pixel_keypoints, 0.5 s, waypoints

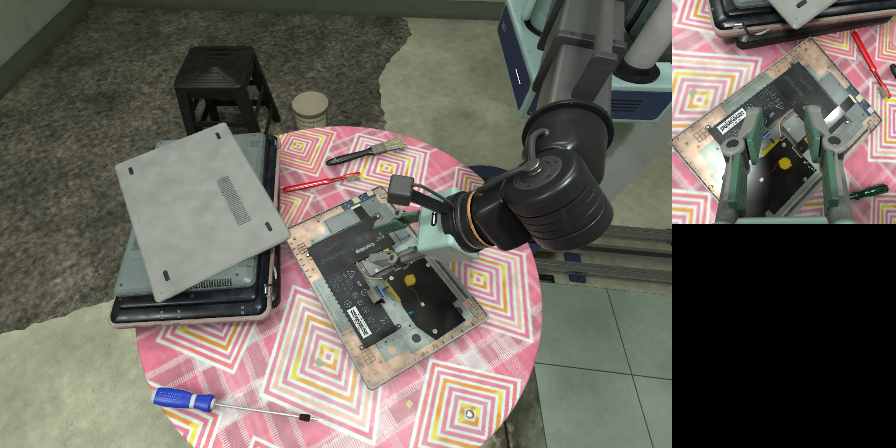R 68 26 519, -59 21 78, 17 -91 37, 37. Camera 620, -3 -56 -83

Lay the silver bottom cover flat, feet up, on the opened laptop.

R583530679510547634510497579
